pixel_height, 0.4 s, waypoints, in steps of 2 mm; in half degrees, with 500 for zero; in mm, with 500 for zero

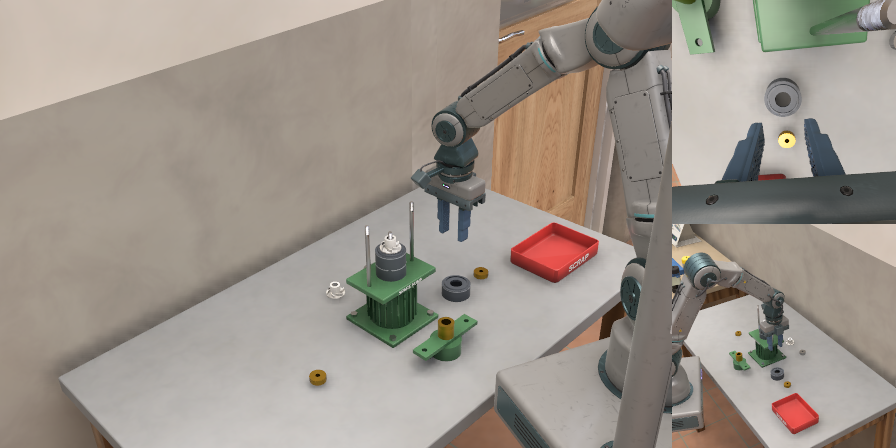R 183 783 1269, 0 100 0, -67 0 74, 36. Camera 1719, -3 51 86, 100 6 0

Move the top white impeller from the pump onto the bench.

R429186524500500500500
